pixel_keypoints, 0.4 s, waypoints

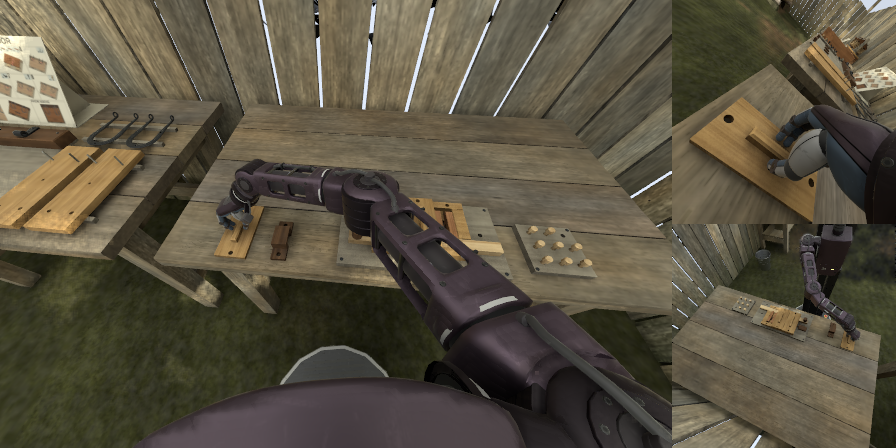R -270 5 622, 0 58 81, -99 -9 6, 26, tips 13 21 104, 20 59 105, 5 60 105, -8 34 55, -18 32 50. Base. Camera 536, 0 -58 -82

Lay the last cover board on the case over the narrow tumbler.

R384458503409503503396501503t500503500i500496500m500497500r500500500l500500500 B500500500
